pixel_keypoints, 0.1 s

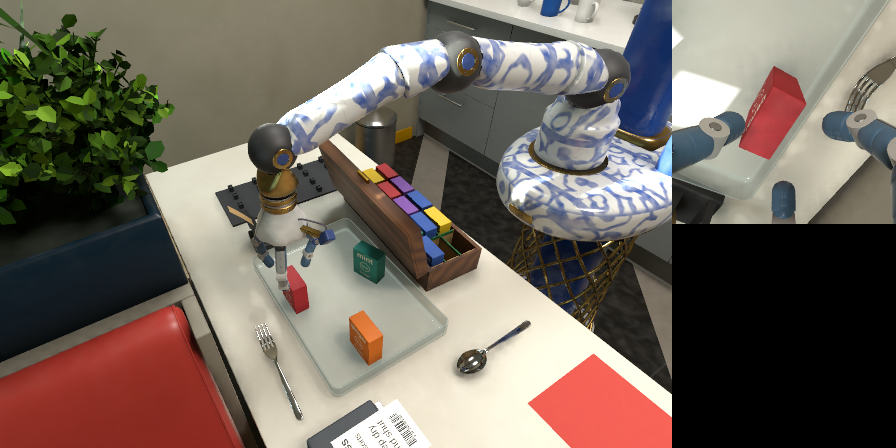R -93 83 772, 0 77 64, -86 33 -40, 59, tips 0 -38 146, 33 19 147, -33 19 146. Base. Camera 674, -4 -75 -66

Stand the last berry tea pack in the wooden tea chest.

R444489501467554499431575502t500500500i500500500m500500500 B500500500
